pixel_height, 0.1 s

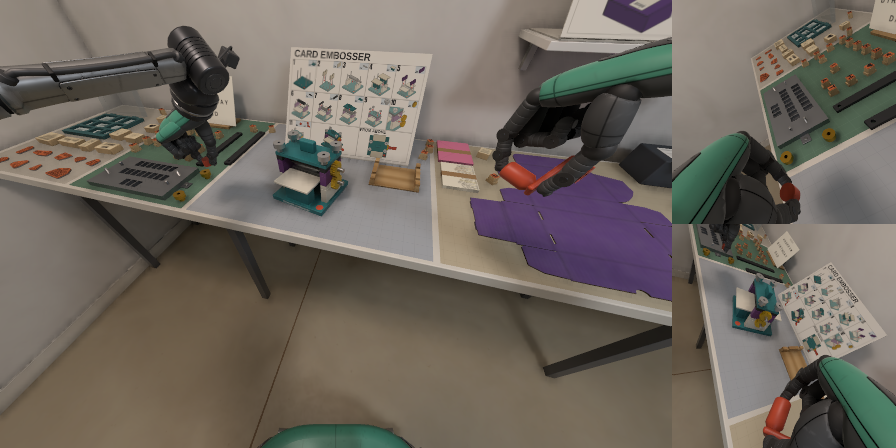R 227 152 231, 0 100 0, -48 0 88, 24, tips 15 20 125, 15 73 125, 6 45 63, -10 43 56, -22 42 51. L -290 260 450, 1 99 13, 98 1 -21, 5, tips 15 -33 124, 16 -61 125, 7 -45 63, -10 -43 56, -22 -42 51. Base. Head 0 32. Camera 387, 0 72 69, 100 0 0

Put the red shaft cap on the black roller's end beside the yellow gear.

R523171236500500500485t501509499i501491499m500500500r500499500l500500500 L205158126500500500495t502484494i503515495m500500500r500500500l500500500 B491477514 E501500
